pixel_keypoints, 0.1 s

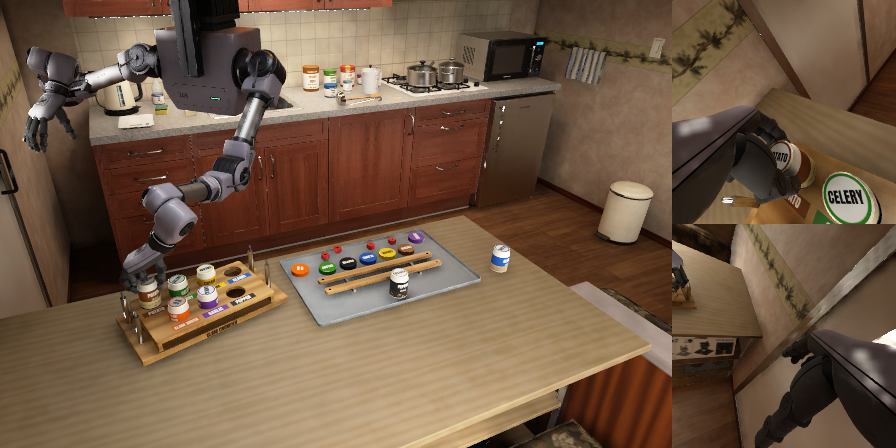R -832 -246 1449, -1 88 48, -36 44 -82, 96, tips 15 -12 123, 26 105 124, 5 106 125, -16 106 122, -40 102 103. L -475 156 1228, -1 88 48, 100 -3 7, 41, tips 15 -19 124, 23 -75 125, 5 -75 125, -12 -43 55, -28 -40 51. Base. Camera 1673, 1 -88 -48

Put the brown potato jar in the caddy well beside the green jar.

L304536505323596504304596505t504469491i499516497m500516495r500500500l500500500 B500500500
